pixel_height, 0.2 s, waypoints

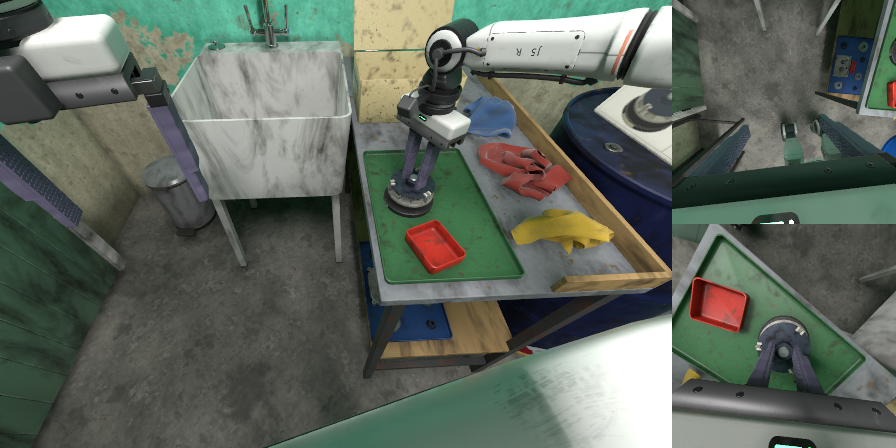R 172 417 466, 0 100 0, -54 0 84, 31. L -227 231 221, 0 100 0, 96 0 28, 128. Camera 489, 0 78 63, 100 0 0

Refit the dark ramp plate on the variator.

R413177072500500500515 L136199259
